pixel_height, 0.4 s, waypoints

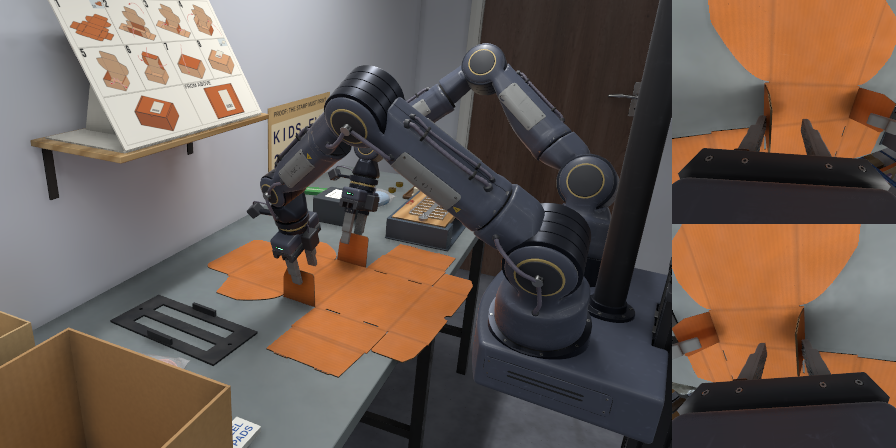R 56 538 1271, -17 94 -29, 49 34 81, 50. L -49 538 1096, 17 94 29, 48 -34 81, 50. Base. Camera 613, 1 37 93, 100 -3 0

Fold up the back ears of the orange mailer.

R342251054488500508499 L314270054513500492499
